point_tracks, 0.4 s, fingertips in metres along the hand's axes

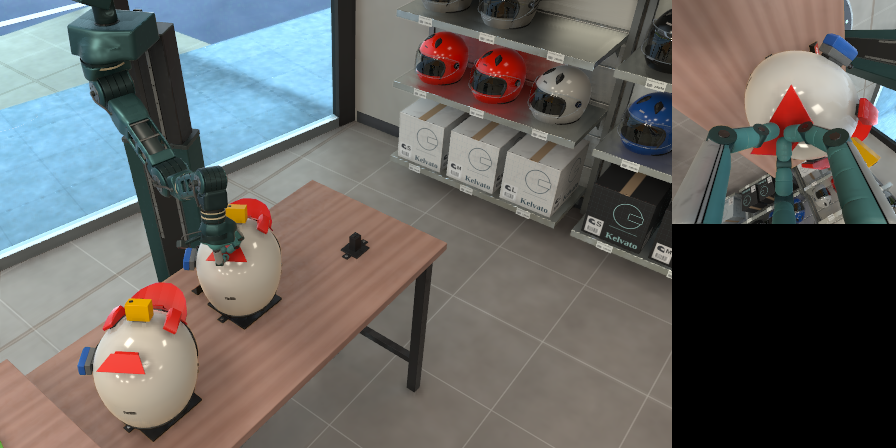R -288 72 1728, 6 49 87, 7 -87 49, 6, tips 0 -15 148, 8 5 147, -8 5 147. Base. Camera 1424, -1 -78 -62
0: (215.5, 228.3, 1.624)
1: (224.6, 254.9, 1.722)
2: (226.1, 246.1, 1.734)
3 thumb: (0.000, -0.015, 0.148)
4 index: (0.008, 0.005, 0.147)
5 middle: (-0.008, 0.005, 0.147)
base: (0.000, 0.000, 0.000)

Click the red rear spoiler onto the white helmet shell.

0: (216.5, 229.6, 1.626)
1: (225.2, 254.3, 1.727)
2: (226.5, 246.3, 1.738)
3 thumb: (0.000, -0.013, 0.149)
4 index: (0.007, 0.004, 0.147)
5 middle: (-0.008, 0.004, 0.147)
base: (0.000, 0.000, 0.001)
